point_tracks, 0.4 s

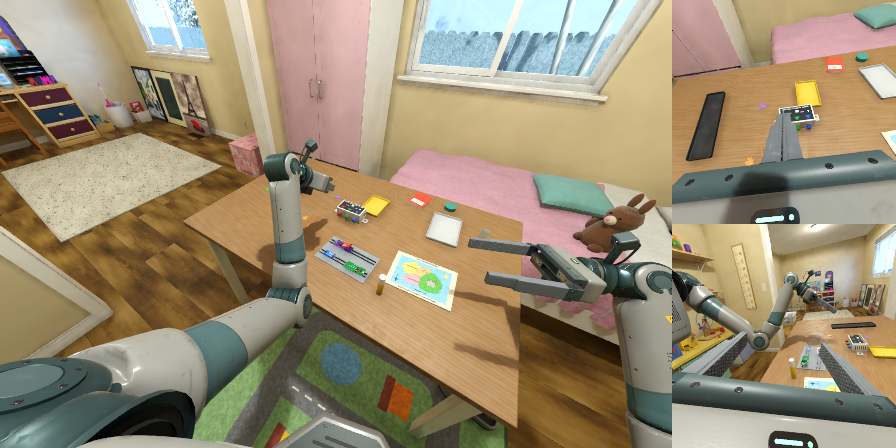R 315 74 481, -96 -13 25, 28 -40 87, 128. L -20 -129 778, 42 2 90, 84 36 -40, 0. Base. Camera 616, 0 -74 -67
0: (548.9, 267.6, 0.451)
1: (493.3, 278.9, 0.416)
2: (473.1, 241.2, 0.545)
10: (311.4, 178.9, 0.669)
11: (331.8, 186.7, 0.773)
12: (327.0, 185.0, 0.782)
base: (0.000, 0.000, 0.000)

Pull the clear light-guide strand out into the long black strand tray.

0: (549.3, 267.8, 0.450)
1: (493.7, 279.1, 0.416)
2: (473.4, 241.3, 0.545)
10: (311.5, 178.9, 0.669)
11: (331.9, 186.8, 0.773)
12: (327.0, 185.0, 0.781)
base: (0.007, 0.029, -0.026)
